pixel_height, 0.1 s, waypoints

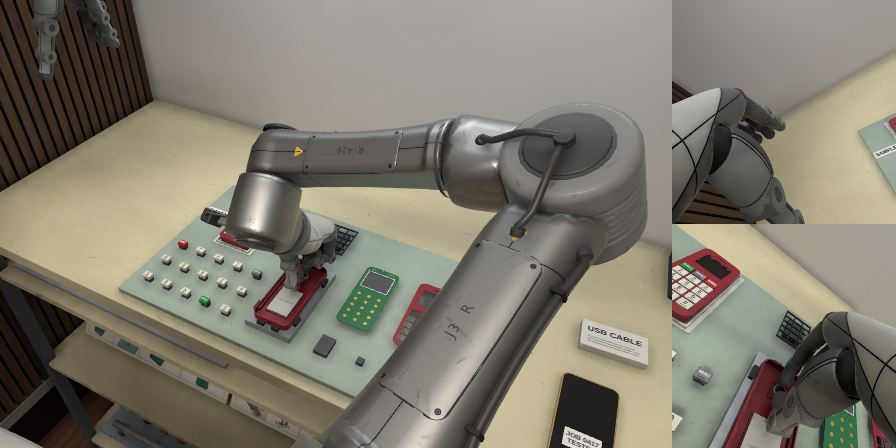R -38 593 575, 0 100 0, 48 0 88, 0, tips 18 38 123, 19 63 124, 7 47 73, -11 45 65. L -351 304 719, 0 100 0, -32 0 -95, 104, tips 9 10 133, 25 -112 135, 7 -113 135, -11 -113 131. Camera 628, 1 65 76, 100 -2 0

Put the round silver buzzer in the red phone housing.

R303275032500501500499t501505498i500496498m500500500r500500500 L080052323500500500500
